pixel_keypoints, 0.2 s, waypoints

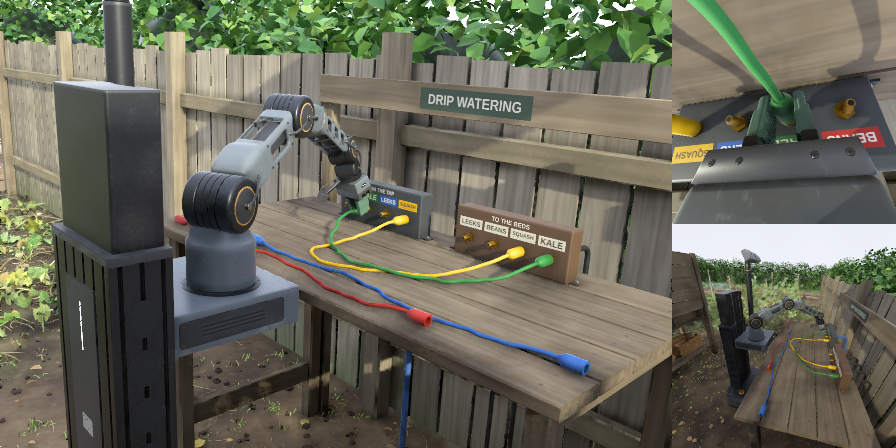R 69 -47 1877, 27 82 50, -66 -21 72, 24. Base. Camera 484, 4 -97 -25

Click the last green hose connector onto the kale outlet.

R515421504528475508522472499 B500500500
